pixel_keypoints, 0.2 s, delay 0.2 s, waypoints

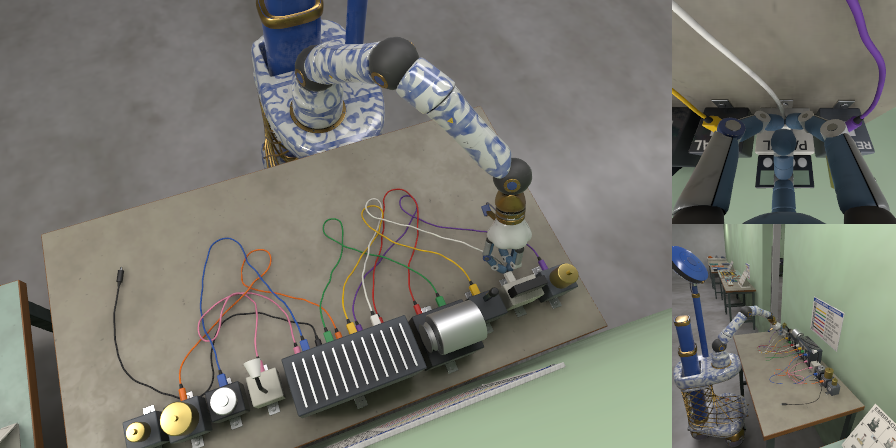R 397 105 1099, 17 80 58, 96 -1 -26, 10, tips 0 -9 141, 8 6 145, 17 -10 96. Base. Camera 1086, 2 -40 -92

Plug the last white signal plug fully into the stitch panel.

R671510499656571501683571494t500485502i522514497m500500500 B501500499
